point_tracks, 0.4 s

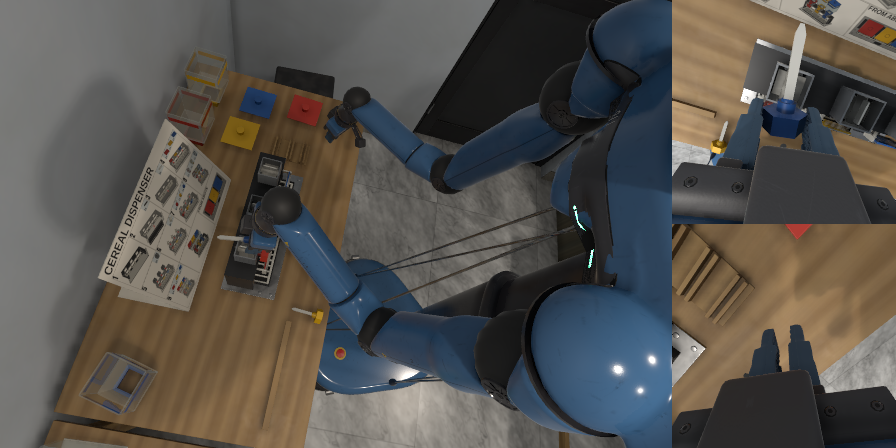R -12 -281 1285, -31 22 93, 71 -60 37, 14. L -193 37 938, -41 31 86, 3 -93 36, 40. Base. Camera 1179, 18 -35 -92
0: (343.4, 118.0, 1.174)
1: (327.3, 137.9, 1.279)
2: (334.9, 132.4, 1.291)
10: (265.8, 222.9, 0.835)
11: (253.5, 227.0, 0.949)
12: (250.9, 251.4, 0.927)
base: (0.000, 0.000, 0.000)

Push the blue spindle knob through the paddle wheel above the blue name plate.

0: (339.4, 117.7, 1.177)
1: (324.1, 137.8, 1.283)
2: (331.7, 132.3, 1.295)
10: (259.4, 222.0, 0.840)
11: (248.4, 228.4, 0.952)
12: (246.2, 248.7, 0.934)
base: (0.004, 0.001, 0.001)
